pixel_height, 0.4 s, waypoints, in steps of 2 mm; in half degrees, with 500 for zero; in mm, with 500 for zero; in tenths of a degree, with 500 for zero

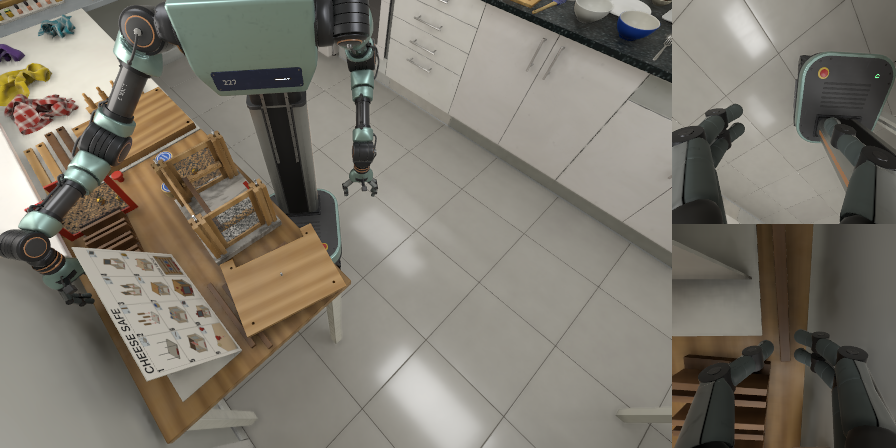R -696 878 304, 9 99 -13, -70 -3 -71, 22, tips 0 -20 146, 12 19 147, -12 19 146. L 76 1078 788, 0 100 -1, -100 0 -7, 90, tips 0 54 145, 12 -53 147, -12 -53 147. Base. Camera 1734, -2 86 51, 100 2 0

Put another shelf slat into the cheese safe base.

R096294422499500501501i500499500m500500500 L359191328t500500501i500500500m500500500 B500500500
